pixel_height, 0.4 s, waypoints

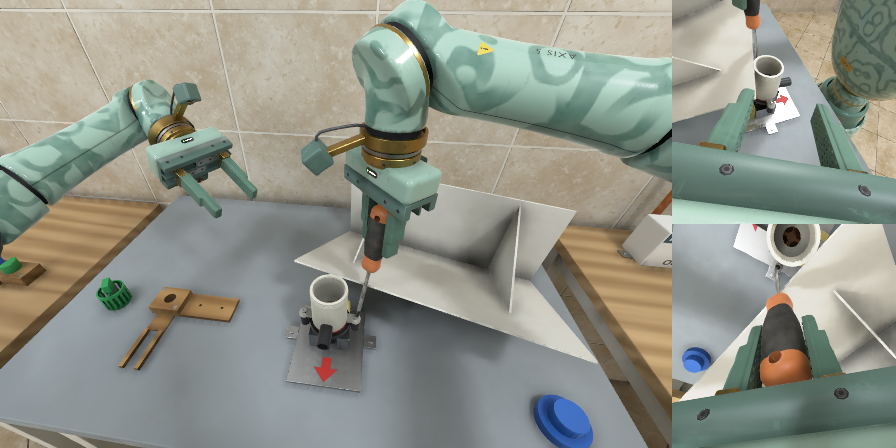R 59 257 289, 0 100 0, -53 0 85, 33. L -155 238 359, 70 45 -55, -61 -1 -79, 54. Base. Head 8 39. Camera 487, 0 63 78, 100 0 0

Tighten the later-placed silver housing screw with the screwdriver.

R382243227499536500467 L232197249 B500500500
